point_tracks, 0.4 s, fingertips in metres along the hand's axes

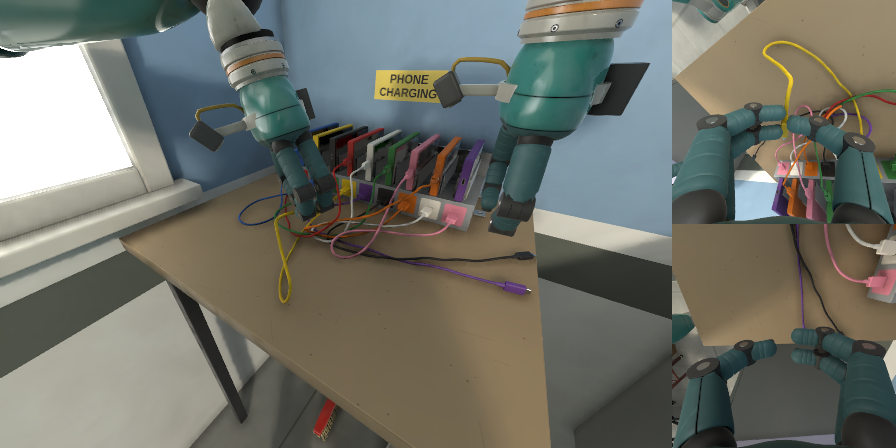R 166 -5 252, 5 83 56, 49 -51 71, 14, tips 0 -16 129, 12 15 130, -12 15 130. L -32 -13 306, 28 87 41, -45 -26 86, 1, tips 0 11 129, 12 -6 130, -12 -8 130. Base. Head 29 32. Camera 253, 0 -85 -53
0: (548.6, 83.4, 0.184)
1: (496.8, 226.5, 0.240)
2: (497.8, 210.1, 0.264)
3 thumb: (0.000, -0.016, 0.129)
4 index: (0.012, 0.015, 0.130)
5 middle: (-0.012, 0.015, 0.130)
10: (271.9, 110.6, 0.257)
11: (306.3, 210.5, 0.315)
12: (312.5, 214.3, 0.297)
13 thumb: (0.000, 0.011, 0.129)
14 index: (0.012, -0.006, 0.130)
15 middle: (-0.012, -0.008, 0.130)
base: (0.000, 0.000, 0.000)
head: (0.498, 0.562)

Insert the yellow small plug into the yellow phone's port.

0: (565.1, 82.7, 0.186)
1: (505.1, 226.7, 0.237)
2: (506.5, 211.8, 0.262)
3 thumb: (0.000, -0.016, 0.130)
4 index: (0.012, 0.015, 0.131)
5 middle: (-0.012, 0.016, 0.131)
10: (256.8, 97.3, 0.303)
11: (280.5, 185.0, 0.373)
12: (288.6, 187.0, 0.360)
13 thumb: (0.000, -0.004, 0.119)
14 index: (0.012, 0.006, 0.122)
15 middle: (-0.012, 0.004, 0.123)
